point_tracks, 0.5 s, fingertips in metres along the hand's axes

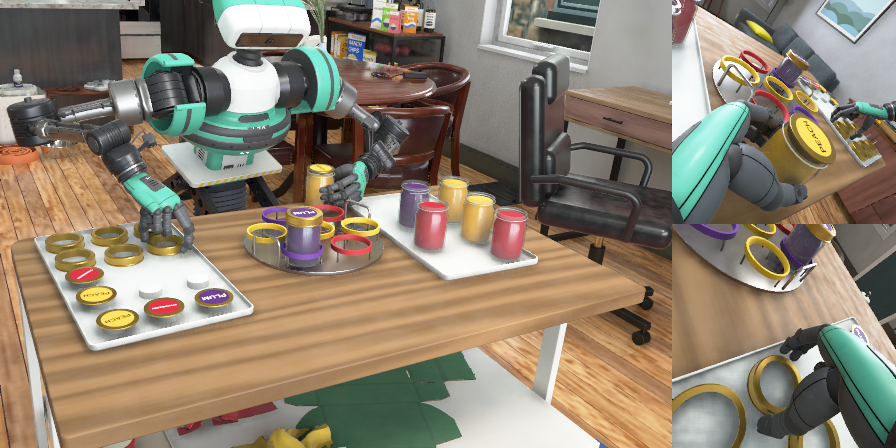R -332 32 1365, -5 93 37, 93 17 -32, 79, tips 15 0 124, 24 94 126, 6 93 125, -10 41 66, -22 39 59. L -36 -85 1618, -92 30 -23, -33 -36 87, 59, tips 15 -9 125, 22 -83 125, 4 -84 125, -13 -84 122, -27 -79 109. Base. Camera 580, 6 -93 -37
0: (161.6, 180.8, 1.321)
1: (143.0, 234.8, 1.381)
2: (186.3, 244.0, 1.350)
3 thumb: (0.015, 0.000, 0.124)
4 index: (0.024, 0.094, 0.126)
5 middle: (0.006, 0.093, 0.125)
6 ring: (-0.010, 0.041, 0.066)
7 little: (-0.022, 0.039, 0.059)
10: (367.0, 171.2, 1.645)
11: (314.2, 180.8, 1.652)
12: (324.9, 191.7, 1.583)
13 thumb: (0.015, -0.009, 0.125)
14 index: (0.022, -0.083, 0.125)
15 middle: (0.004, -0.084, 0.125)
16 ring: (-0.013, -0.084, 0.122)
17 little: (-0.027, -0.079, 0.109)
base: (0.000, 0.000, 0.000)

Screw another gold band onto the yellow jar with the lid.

0: (161.7, 181.4, 1.321)
1: (145.8, 236.0, 1.379)
2: (183.4, 244.0, 1.352)
3 thumb: (0.015, 0.005, 0.124)
4 index: (0.024, 0.089, 0.126)
5 middle: (0.006, 0.087, 0.125)
6 ring: (-0.010, 0.041, 0.065)
7 little: (-0.021, 0.039, 0.059)
10: (367.6, 171.9, 1.646)
11: (315.6, 182.1, 1.646)
12: (324.4, 191.1, 1.590)
13 thumb: (0.016, -0.050, 0.115)
14 index: (0.021, -0.061, 0.121)
15 middle: (0.005, -0.070, 0.123)
16 ring: (-0.012, -0.079, 0.121)
17 little: (-0.029, -0.079, 0.109)
